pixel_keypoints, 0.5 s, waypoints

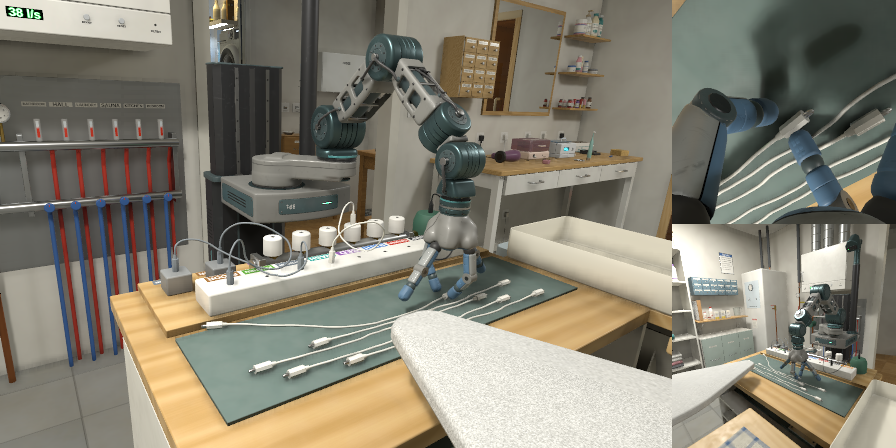R 224 130 920, -4 96 28, 63 24 -74, 20, tips 0 -20 158, 124 0 138, 0 19 158, -124 0 138. Base. Camera 1180, 4 -96 -28

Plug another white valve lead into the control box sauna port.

R614512500601591497614600502i499500501m500500500r500500500 B500500500
